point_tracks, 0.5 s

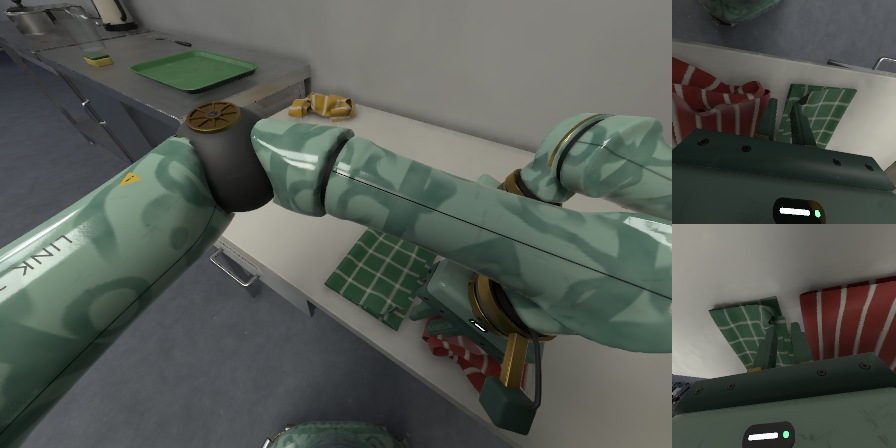R 223 30 413, -24 50 83, 77 62 -15, 20. L 130 137 321, -23 49 84, -77 -62 16, 20. Base. Head 0 50. Camera 1194, 0 -64 -77
0: (514.9, 201.5, 0.313)
1: (446.7, 232.3, 0.416)
2: (465.4, 246.1, 0.410)
10: (494.5, 302.4, 0.221)
11: (414.0, 309.4, 0.324)
12: (437.1, 328.5, 0.318)
base: (0.000, 0.000, 0.000)
head: (-0.001, 0.872)

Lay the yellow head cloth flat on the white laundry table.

0: (527.6, 168.3, 0.279)
1: (450.7, 212.0, 0.384)
2: (481.3, 231.6, 0.371)
10: (465.4, 250.5, 0.200)
11: (391.0, 277.0, 0.306)
12: (426.7, 304.3, 0.292)
